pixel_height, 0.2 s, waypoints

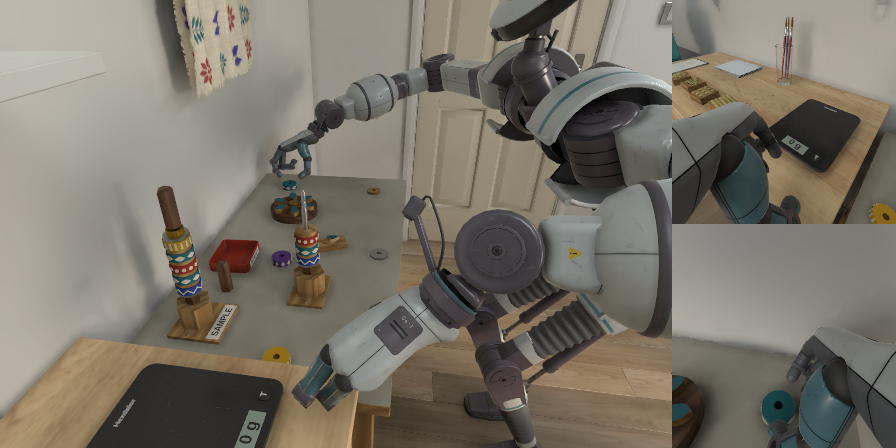R -170 566 1306, -10 87 -48, -98 1 22, 36, tips 23 19 142, 23 97 143, 9 54 93. L -12 422 352, -35 87 35, 69 -1 72, 36, tips 23 -19 141, 23 -97 143, 8 -54 93. Camera 605, -1 50 86, 100 2 0

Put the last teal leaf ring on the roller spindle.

R289178033500500500501t500500500i500500500m500500500 L334372183500500500499t500500500i500499501m500499500
